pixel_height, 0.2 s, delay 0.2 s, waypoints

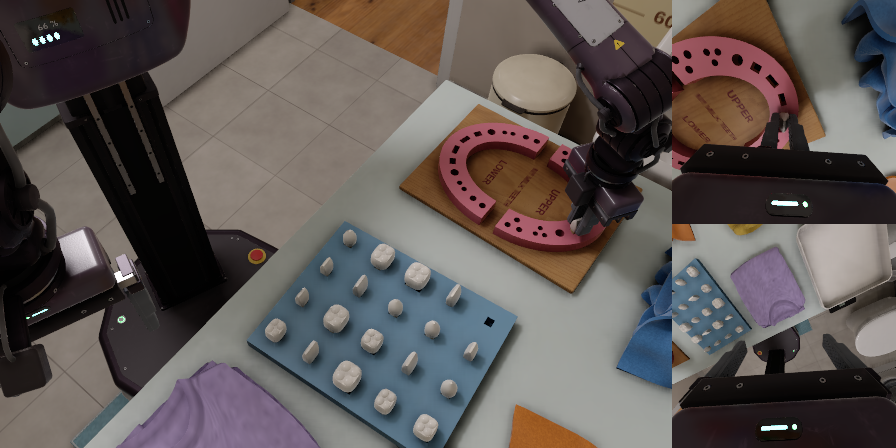R -225 499 218, 1 100 0, -87 1 -49, 110. L 362 775 538, 0 100 1, 31 1 -95, 13. Base. Camera 831, -1 82 57, 100 1 0

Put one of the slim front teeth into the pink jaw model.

R080346332500500500500 L577224048500500499487 B500500500
